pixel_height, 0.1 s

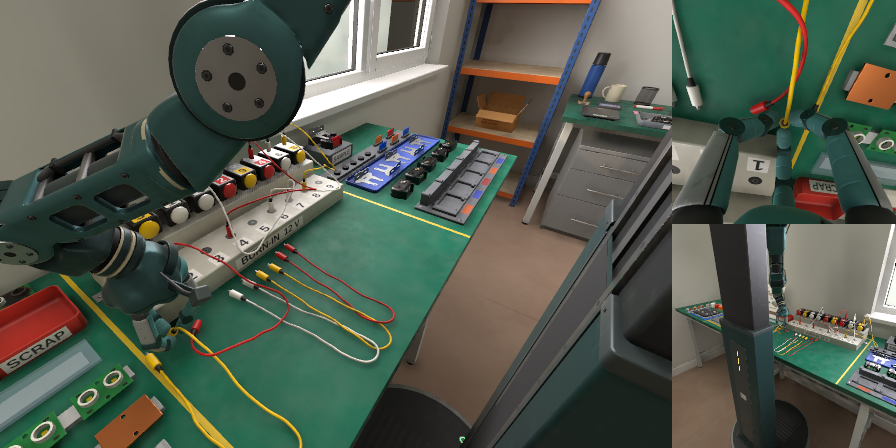R -244 405 287, -1 100 1, -79 0 -62, 11, tips 0 -13 152, 12 7 152, -12 7 152. Base. Camera 442, 1 58 82, 100 -2 0

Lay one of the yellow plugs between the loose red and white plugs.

R179320046505516505489t500504499i496496497m503499499 B500500500
